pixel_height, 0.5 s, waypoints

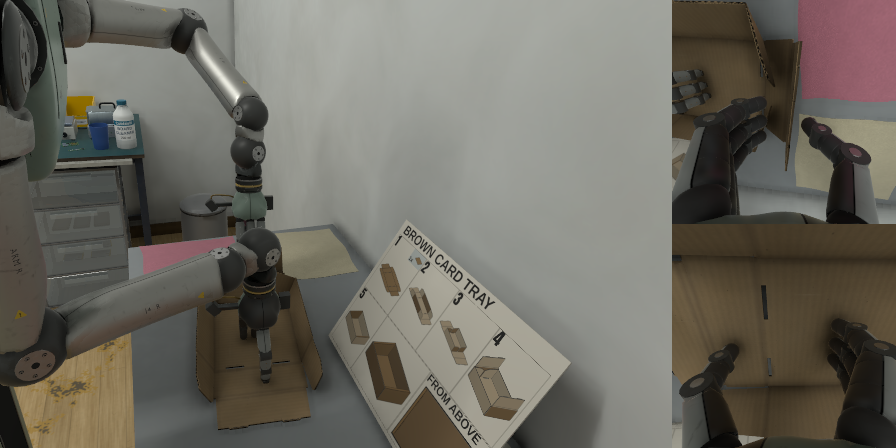R -101 651 709, 1 100 1, -31 -1 95, 106, tips 0 -63 145, 23 60 146, 0 60 147, -23 61 147. L -158 565 947, 4 99 -16, -22 16 96, 40, tips 0 30 145, 23 -28 147, 0 -28 147, -23 -28 147. Base. Camera 670, 3 45 89, 100 -8 0

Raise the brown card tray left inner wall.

R257345033499499500490t500509502i500494503m500500500r500499500 L250247113500500500501t500501500i500500500m500500500r500500500 B500500500
